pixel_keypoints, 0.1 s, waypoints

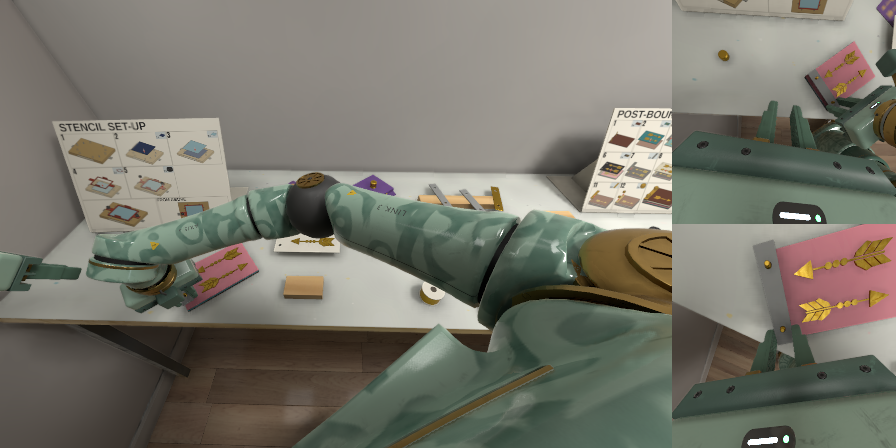R -331 159 528, -12 53 84, 79 -46 41, 22. L -478 84 423, 8 25 96, 98 13 -12, 19. Base. Head -34 47. Camera 538, 0 -68 -73

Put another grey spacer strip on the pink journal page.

R325582512346613518355604501 L130560500 B500500500 E503500
